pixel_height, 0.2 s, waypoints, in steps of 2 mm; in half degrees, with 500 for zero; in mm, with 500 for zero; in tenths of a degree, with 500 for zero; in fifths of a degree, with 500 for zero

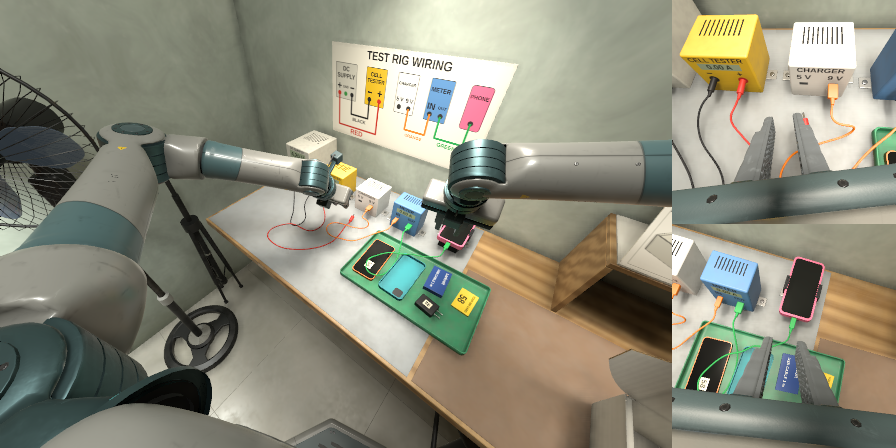R 270 412 418, 26 86 43, 86 0 -52, 32. L 16 513 636, 27 76 59, 90 1 -43, 26. Base. Head 23 44. Camera 1447, 0 69 72, 100 0 0

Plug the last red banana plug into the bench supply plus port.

R447226517 L348211459502496498500 B500500500
